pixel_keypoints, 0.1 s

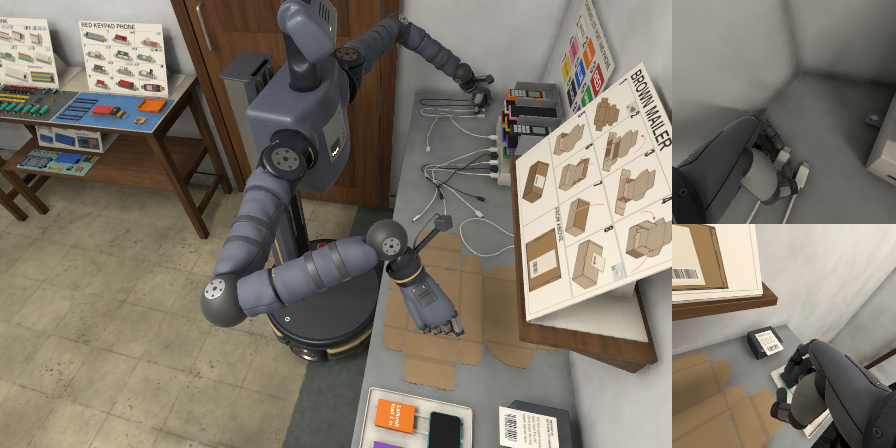R 218 184 811, 37 47 80, 41 69 -60, 13, tips 17 28 106, 17 67 108, 6 43 74, -10 40 66, -22 39 60. L 596 -454 1651, 24 80 55, -70 54 -46, 14, tips 17 -26 107, 17 -68 108, 6 -44 74, -10 -40 66, -21 -39 60. Base. Camera 1804, -6 -63 -77

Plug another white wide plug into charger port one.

R597607500602625502614648497t500499500i500501499m500500500r500500500l500500500 L645290497642335503646331500t500499500m500500500r501499501l500500499
